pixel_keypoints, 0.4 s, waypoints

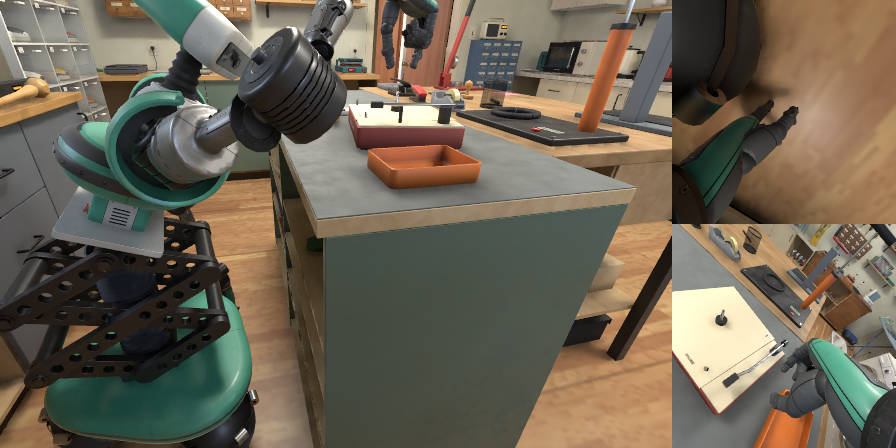R 125 -306 625, -3 88 48, 92 -17 36, 22, tips 15 21 125, 15 72 126, 7 44 74, -10 40 66, -21 39 59. L -461 323 1448, 6 18 98, 8 -98 18, 15, tips 69 -87 86, 34 -147 92, 4 -87 132, -23 -147 95, -33 -81 109. Base. Camera 1057, 1 -88 -47

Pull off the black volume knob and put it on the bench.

R574143500557255502573255498t500500500i500500500r500500500l501500500 L382614503394607502393616503t500500500i500500500m500507497r500499499
